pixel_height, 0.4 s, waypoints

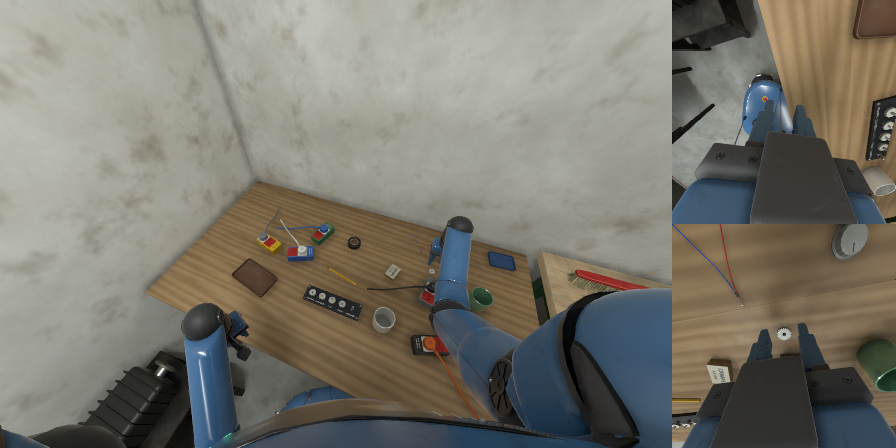R 406 785 477, 0 100 0, 93 0 -37, 40. L -290 719 185, -3 99 12, 74 -6 67, 30. Base. Camera 831, 0 75 66, 100 0 0

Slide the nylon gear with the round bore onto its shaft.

R433267026500500500500 L237336112500500500499 B500500500
